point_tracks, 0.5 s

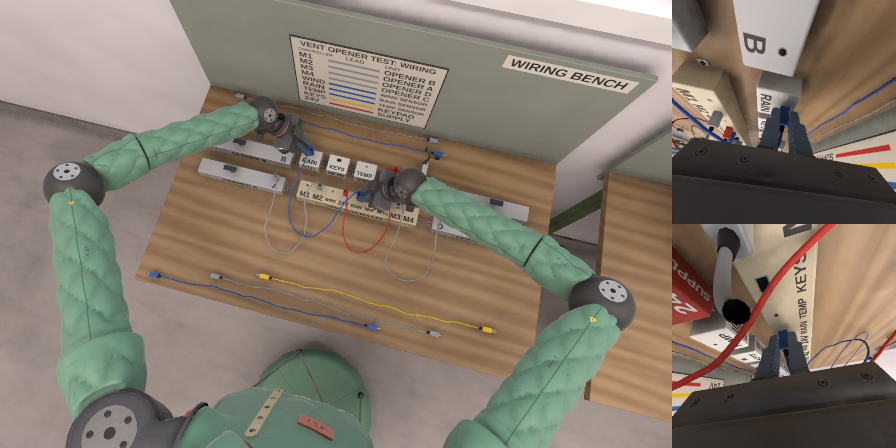R 80 -85 1272, -56 9 83, -25 93 -27, 13. L -88 -234 1319, 56 37 74, 25 -93 27, 13. Base. Camera 1265, 0 -28 -96
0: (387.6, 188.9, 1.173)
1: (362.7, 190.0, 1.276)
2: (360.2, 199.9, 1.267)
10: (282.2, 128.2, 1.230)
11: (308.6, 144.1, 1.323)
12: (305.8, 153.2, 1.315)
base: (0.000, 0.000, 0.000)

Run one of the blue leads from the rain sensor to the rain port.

0: (387.5, 189.0, 1.172)
1: (363.1, 188.4, 1.277)
2: (359.7, 201.8, 1.265)
10: (282.1, 127.9, 1.229)
11: (309.1, 141.7, 1.325)
12: (305.0, 155.1, 1.312)
